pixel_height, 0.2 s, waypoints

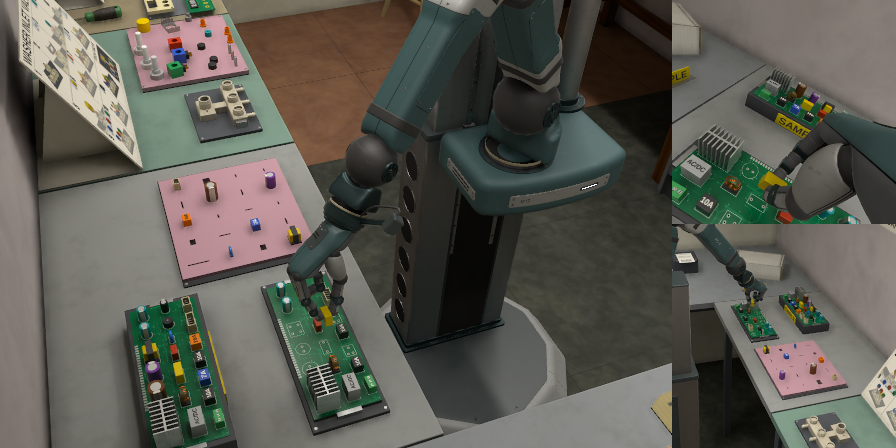R -21 814 708, 16 95 -26, -94 7 -33, 1, tips 15 35 124, 16 56 125, 6 45 63. Base. Camera 909, 0 67 74, 100 0 0

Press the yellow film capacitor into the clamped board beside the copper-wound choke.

R323309096500500500499t501511496i502489496m500500500 B499500500
